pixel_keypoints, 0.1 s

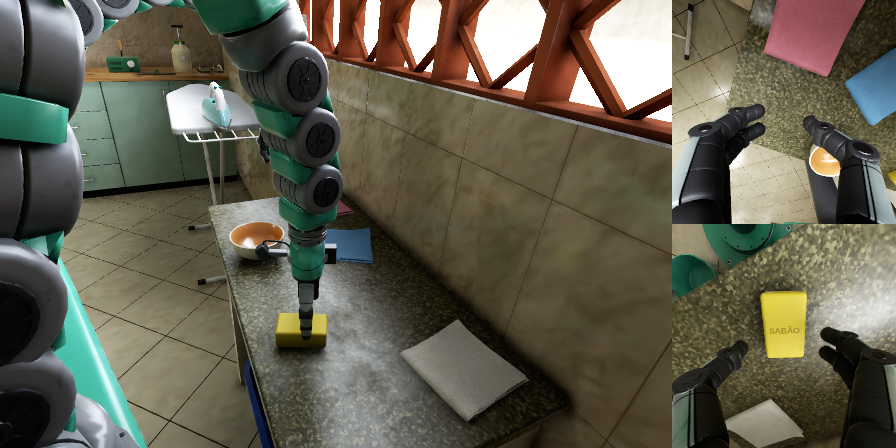R -50 150 651, -4 88 47, -3 -48 88, 80, tips 0 -49 146, 12 48 147, -12 48 147. L -165 -180 1030, -4 88 48, 70 36 -61, 42, tips 0 30 146, 12 -29 147, -12 -29 147. Camera 511, 4 -88 -48

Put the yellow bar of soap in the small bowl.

R468550515467662521469609508t500505500i500496500m500496500 L438336500448407498433397502t500500500i500500500m500500500
